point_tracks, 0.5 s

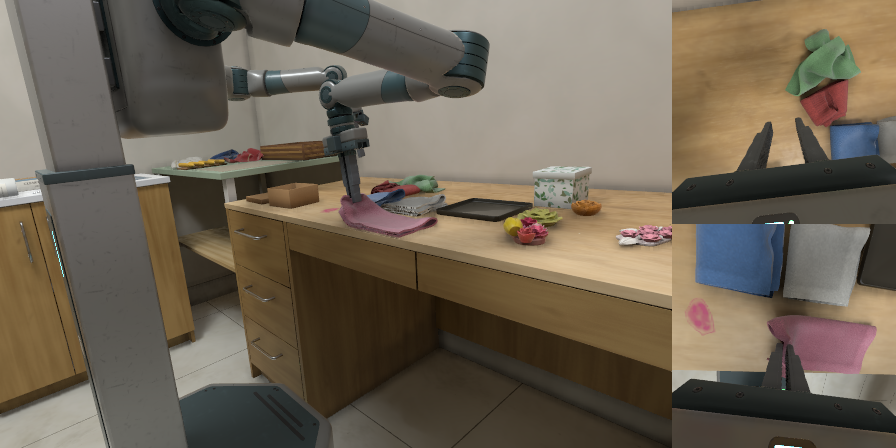R 47 -67 1024, 17 98 12, 59 0 -81, 7. L 69 -241 1376, 28 91 31, 62 7 -78, 42. Base. Camera 962, -9 -97 -23
0: (345.4, 149.8, 1.009)
1: (350.1, 197.1, 1.034)
2: (356.7, 196.5, 1.013)
10: (345.4, 118.3, 1.339)
11: (361.1, 152.3, 1.352)
12: (349.2, 153.4, 1.400)
base: (0.000, 0.000, 0.000)

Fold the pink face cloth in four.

0: (366.1, 131.0, 0.935)
1: (363.6, 181.1, 0.979)
2: (370.6, 182.4, 0.960)
10: (345.5, 118.2, 1.338)
11: (361.2, 152.3, 1.351)
12: (349.3, 153.4, 1.400)
